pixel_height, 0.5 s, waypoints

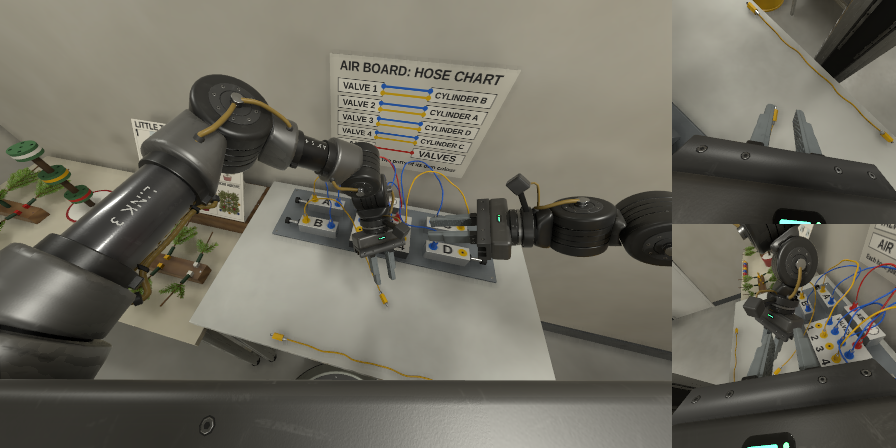R 203 389 284, -84 45 30, 35 1 94, 28. L 116 531 245, 20 77 -60, -95 0 -32, 28. Base. Head 0 53. Camera 650, 0 79 61, 100 0 0

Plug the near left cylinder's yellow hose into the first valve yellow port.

R435228261500500500500 L383288052496497498500
